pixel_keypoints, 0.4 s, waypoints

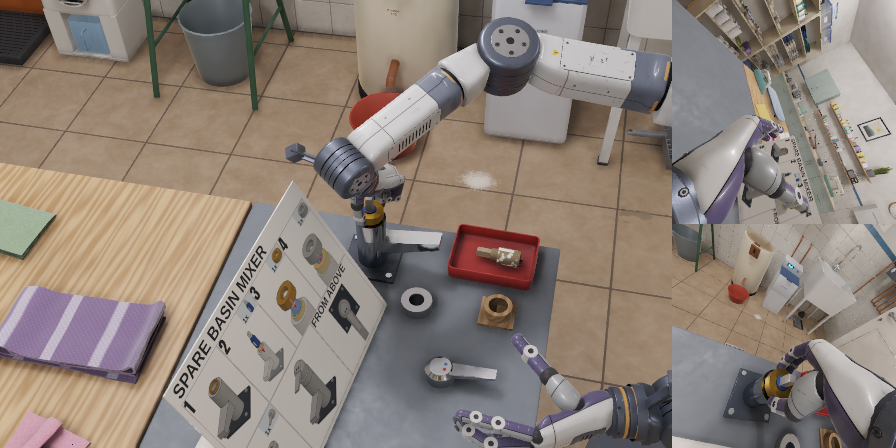R 60 -25 1503, 4 68 73, 50 -65 57, 39, tips 16 19 125, 25 72 125, 7 73 125, -10 43 56, -22 42 51. L 186 184 1018, -78 -51 35, 62 -71 35, 96, tips 15 12 123, 21 -106 124, 4 -106 125, -13 -107 122, -28 -104 102. Camera 1218, -7 -68 -73

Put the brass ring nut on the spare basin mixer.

R532401500520490502547463498t500497500i500503500m500503500r500500500l501499501 L745821500682675500629788500
